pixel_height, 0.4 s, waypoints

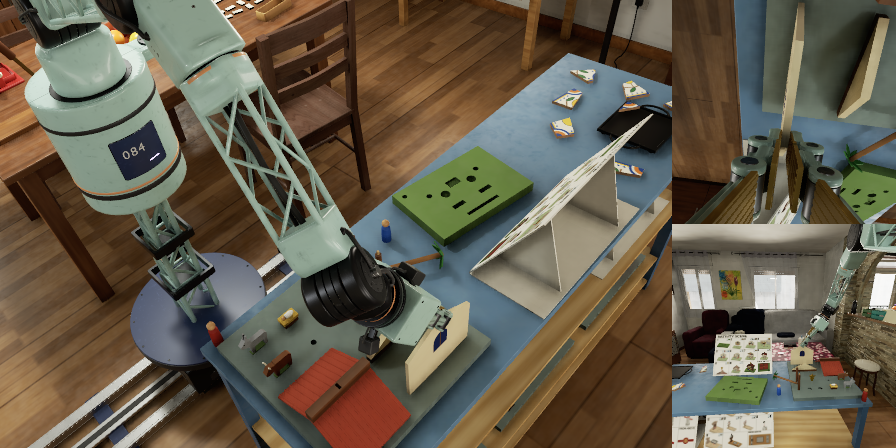R 82 872 593, 42 82 40, -69 0 72, 7. Camera 1064, -8 72 69, 99 11 0

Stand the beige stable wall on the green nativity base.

R437310206500500501494
